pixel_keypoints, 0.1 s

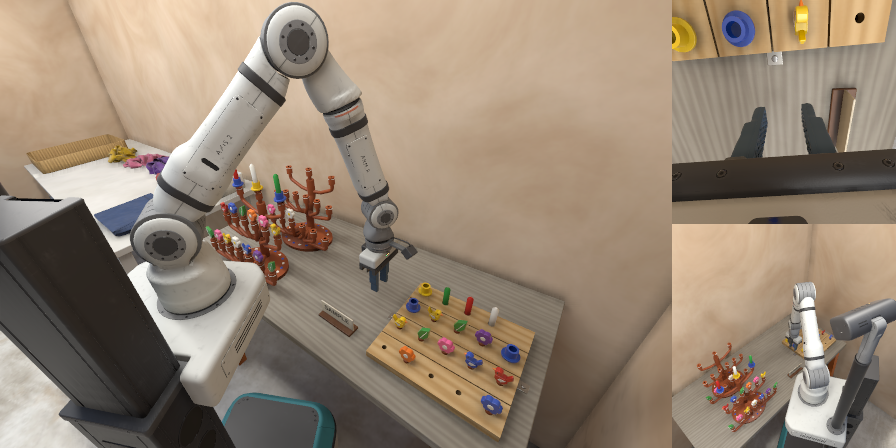R 117 156 807, 8 84 53, -64 45 -62, 34. Base. Camera 667, -8 -85 -53

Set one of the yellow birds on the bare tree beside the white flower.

R555549455559594459548613457 B500500500
